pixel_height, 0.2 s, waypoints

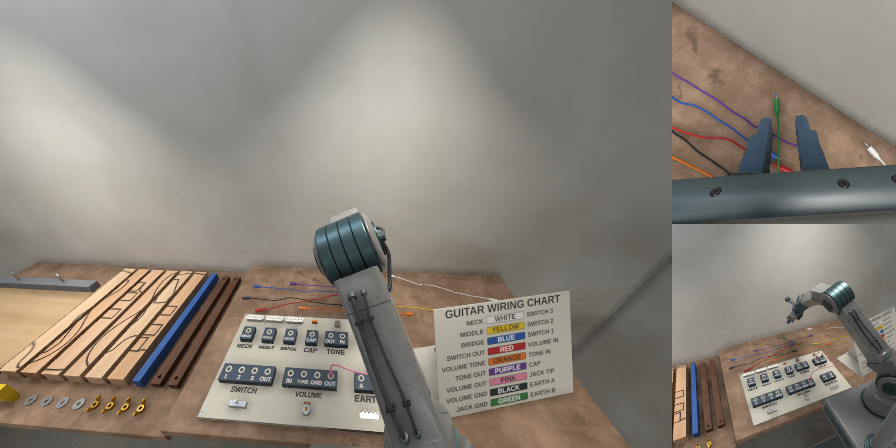R 47 579 699, -12 84 53, 83 -21 52, 21. Base. Camera 769, 0 53 85, 100 0 0

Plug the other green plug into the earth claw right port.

R347264129505502517500 B500500500
